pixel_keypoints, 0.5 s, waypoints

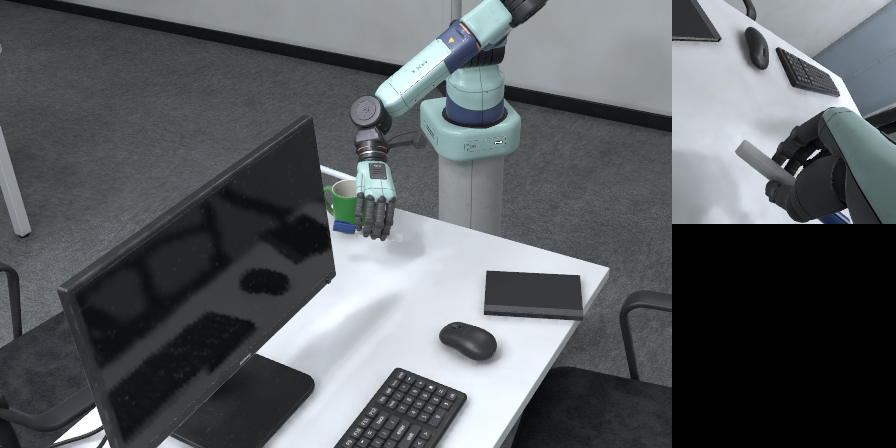R 85 15 1802, -11 94 33, 18 34 -92, 12, tips 16 33 124, 22 61 126, 4 60 125, -12 57 122, -28 57 109. Camera 1809, -6 -84 -54

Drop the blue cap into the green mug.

R632383549608461518615463525t501522491i499486495m500497499r500496498l500500500
